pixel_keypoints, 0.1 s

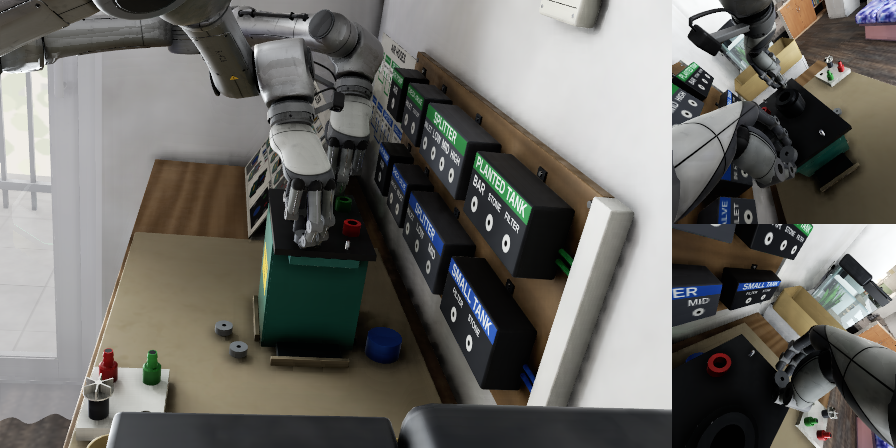R -43 10 944, -14 91 40, 39 42 -82, 26, tips 15 29 134, 26 71 135, 7 72 135, -11 47 60. L -5 -66 1128, -14 90 41, -6 -43 90, 25, tips 15 -31 134, 25 -71 134, 7 -72 135, -11 -46 60. Base. Camera 623, 14 -90 -40

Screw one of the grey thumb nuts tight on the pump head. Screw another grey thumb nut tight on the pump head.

R479388500455499494480518504t500499500i500501500m500501500r500499502 L506336499488431498503447500t500500500i500500500m500500500r500500500 B500500500
